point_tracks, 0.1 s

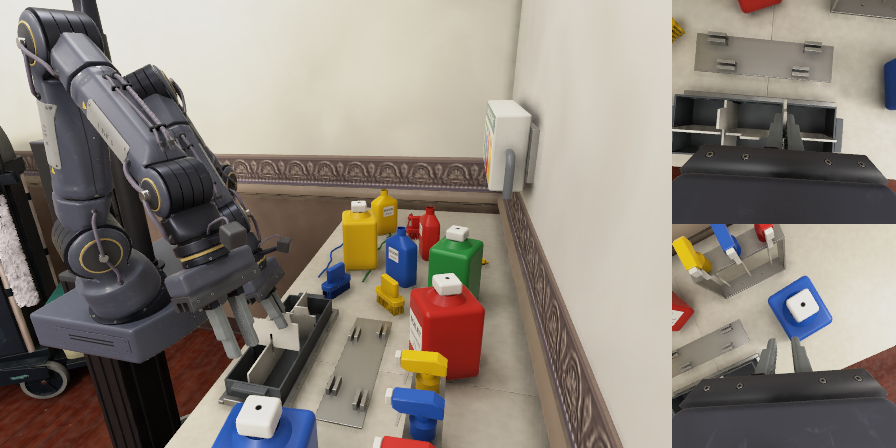R -128 161 557, 34 93 11, -60 31 -74, 20. L -108 195 832, 44 87 20, -29 35 -89, 4. Base. Camera 593, -4 -93 -35
0: (207.1, 259.9, 0.544)
1: (251.6, 334.2, 0.572)
2: (228.6, 349.9, 0.542)
10: (252.7, 269.3, 0.807)
11: (279.1, 323.2, 0.821)
12: (283.7, 316.6, 0.842)
base: (0.000, 0.000, 0.000)

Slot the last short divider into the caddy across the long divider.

0: (207.1, 260.1, 0.543)
1: (251.7, 334.5, 0.572)
2: (228.6, 350.1, 0.542)
10: (253.1, 271.7, 0.809)
11: (279.7, 324.9, 0.825)
12: (283.7, 319.3, 0.843)
